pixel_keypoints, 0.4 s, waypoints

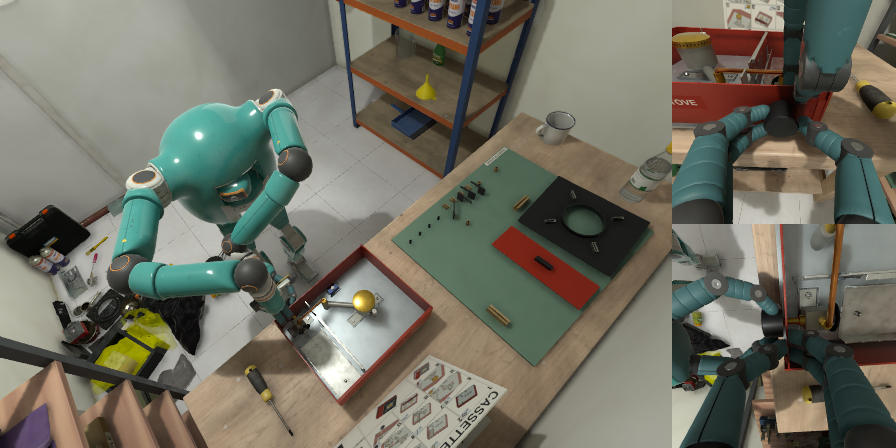R -148 239 939, 15 55 82, 64 58 -50, 0, tips 0 -3 143, 12 9 147, -12 10 147. L -145 234 980, 65 74 -15, -75 61 -26, 27, tips 0 21 144, 12 -22 145, -12 -24 146. Base. Camera 972, -13 -54 -83

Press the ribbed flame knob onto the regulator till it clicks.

R432606500444626501448634501t500531475i500465479m500468482 L422572502444625503453614499t500463478i500530487m500532486 B500500500
